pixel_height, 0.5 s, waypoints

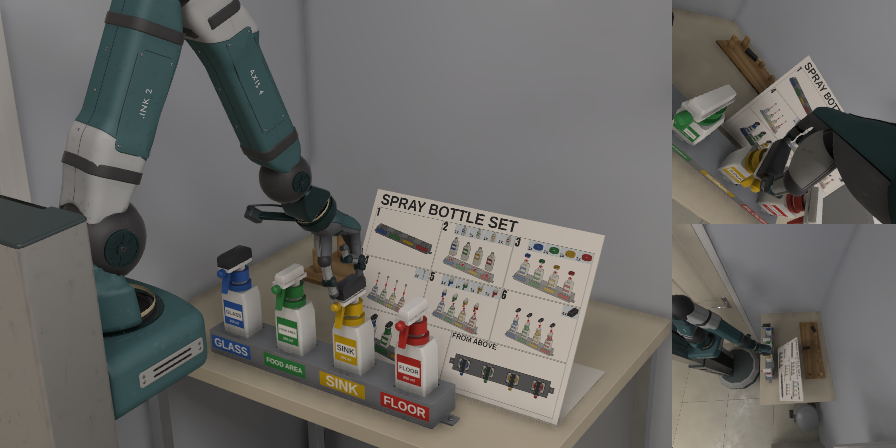R -10 690 1464, 14 99 -10, 58 0 82, 38, tips 15 10 124, 15 81 125, 6 45 63. Base. Camera 889, -1 38 93, 100 4 0

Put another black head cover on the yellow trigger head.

R346287186500500500485t501519498i501480497m500500501 B499500500
